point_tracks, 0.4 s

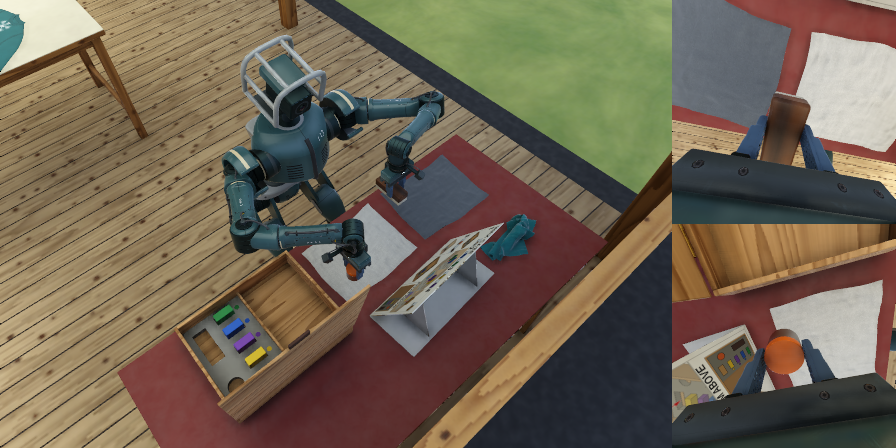R 55 141 1507, 4 57 82, -63 -63 46, 49. L 206 -119 1673, 4 57 82, -77 55 -34, 45. Base. Camera 1485, -3 -57 -82
0: (352.1, 247.9, 1.408)
1: (359.7, 275.4, 1.491)
2: (345.4, 260.7, 1.523)
10: (396.7, 165.4, 1.574)
11: (387.6, 193.5, 1.662)
12: (401.2, 183.7, 1.684)
base: (0.000, 0.000, 0.000)

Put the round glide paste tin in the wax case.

0: (352.1, 247.6, 1.408)
1: (359.2, 274.8, 1.492)
2: (345.8, 261.0, 1.522)
10: (396.7, 165.2, 1.574)
11: (388.1, 192.9, 1.662)
12: (400.6, 183.9, 1.683)
base: (0.000, -0.053, 0.000)
